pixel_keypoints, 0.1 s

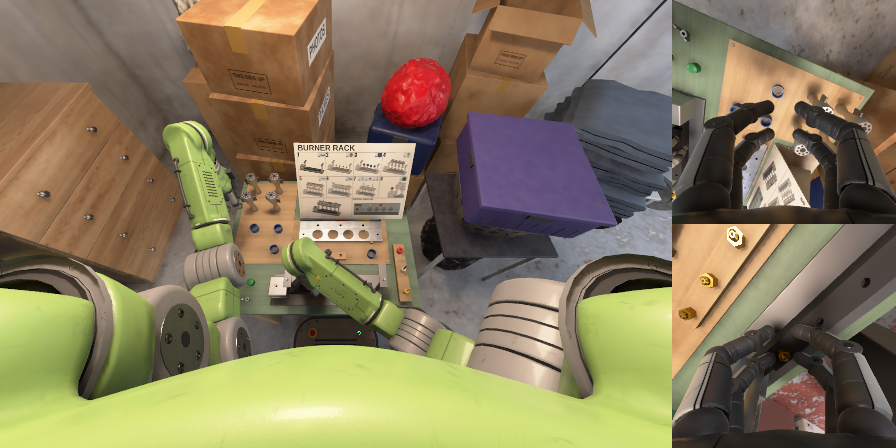R -80 195 750, 1 47 88, 72 61 -33, 19, tips 18 -18 146, 18 18 146, -18 19 147, -18 -19 146. L -341 -75 741, 0 46 89, -34 -83 44, 22, tips 18 19 146, 18 -19 146, -18 -19 146, -18 19 146. Base. Head 0 62. Camera 809, 0 -47 -88

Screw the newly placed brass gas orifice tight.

R470569506468578505480590506t500500500i500500500m500500500r500500500 L380430500396455503398474497t500500500i500500500m500500500r500500500 B500500500
